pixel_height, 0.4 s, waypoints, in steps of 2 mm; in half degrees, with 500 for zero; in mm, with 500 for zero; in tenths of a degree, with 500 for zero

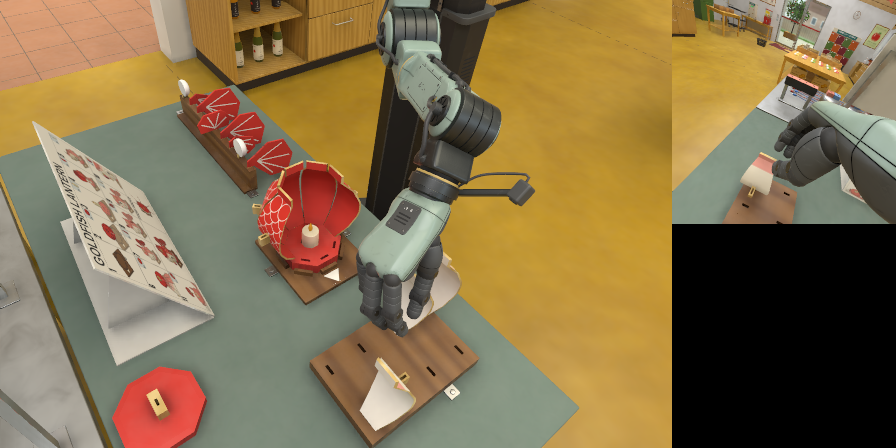R 125 539 340, 13 96 -25, -79 -5 -61, 15, tips 19 39 149, 30 74 150, 8 73 150, -13 49 79. Base. Camera 1584, 4 73 68, 100 -6 0

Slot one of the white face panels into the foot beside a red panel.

R393352502493501496500t500500500i501500500r500500499 B500500500
